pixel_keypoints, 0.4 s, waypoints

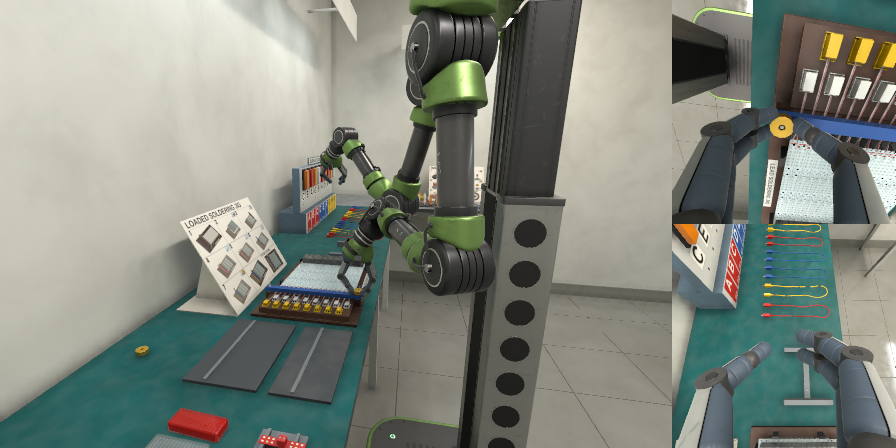R -4 -189 1499, 13 62 78, 99 -4 -14, 27, tips 0 -23 146, 12 21 146, -12 21 146. L 61 190 1004, 0 97 23, -99 -4 16, 15, tips 0 17 144, 12 -15 145, -12 -17 146. Base. Camera 481, 0 -97 -24

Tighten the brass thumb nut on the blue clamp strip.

R494402499492434500504433499i500499500m500499500 L521537500517595500524596500t500475487i500516493m500521491 B499500500
